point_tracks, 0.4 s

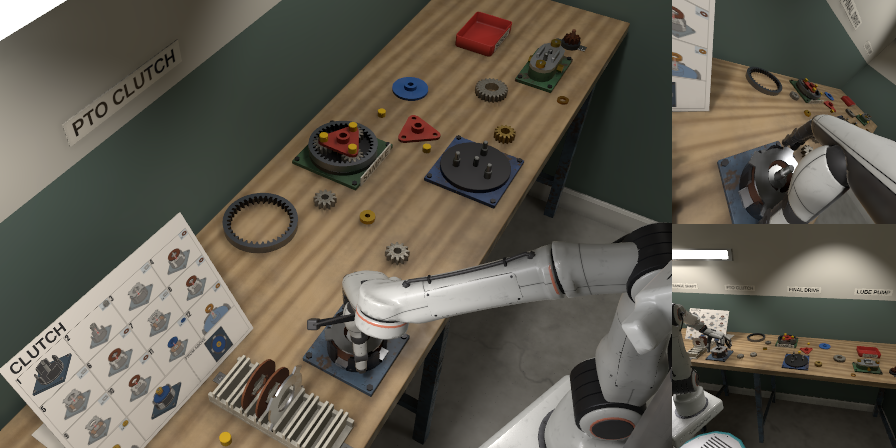R 42 209 1452, -1 67 74, -8 -74 67, 133, tips 21 -10 177, 33 143 179, 9 146 178, -14 57 93, -30 56 84. Base. Camera 1275, 0 -68 -73
0: (358.4, 292.5, 1.363)
1: (360.3, 362.9, 1.400)
2: (352.7, 297.7, 1.503)
3: (0.021, -0.010, 0.177)
4: (0.033, 0.143, 0.179)
5: (0.009, 0.146, 0.178)
6: (-0.014, 0.057, 0.093)
7: (-0.030, 0.056, 0.084)
base: (0.000, 0.000, 0.000)

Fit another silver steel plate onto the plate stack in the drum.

0: (358.5, 293.0, 1.364)
1: (360.5, 364.0, 1.400)
2: (352.7, 297.6, 1.505)
3: (0.021, -0.012, 0.176)
4: (0.034, 0.147, 0.177)
6: (-0.014, 0.057, 0.094)
7: (-0.030, 0.056, 0.085)
